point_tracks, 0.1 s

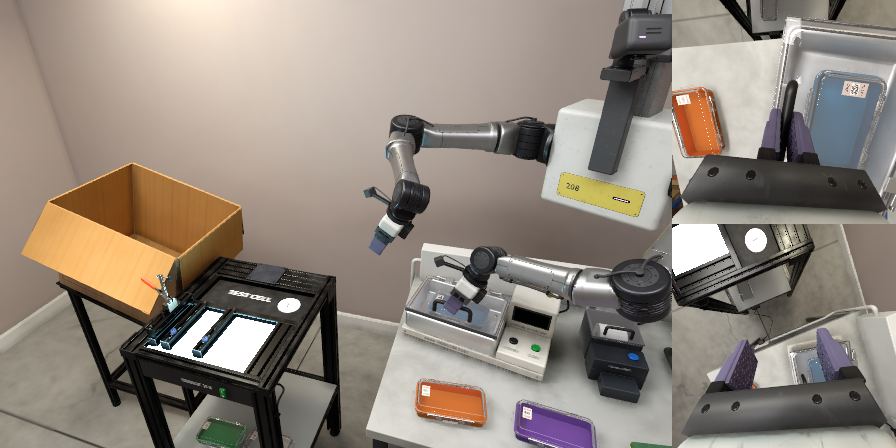R 128 42 1168, -31 63 72, 53 -51 68, 74. L 322 227 1190, -43 77 47, 50 -23 83, 12. Base. Camera 902, -3 -88 -47
0: (400.7, 209.8, 1.082)
1: (374.2, 248.0, 1.136)
2: (389.8, 229.4, 1.200)
10: (476.3, 273.8, 1.134)
11: (452.7, 302.7, 1.203)
12: (449.5, 307.1, 1.176)
base: (0.000, 0.000, 0.000)

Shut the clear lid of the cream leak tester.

0: (400.5, 209.6, 1.082)
1: (374.0, 247.8, 1.136)
2: (389.7, 229.2, 1.199)
10: (476.3, 273.8, 1.134)
11: (453.4, 301.8, 1.209)
12: (448.8, 308.1, 1.171)
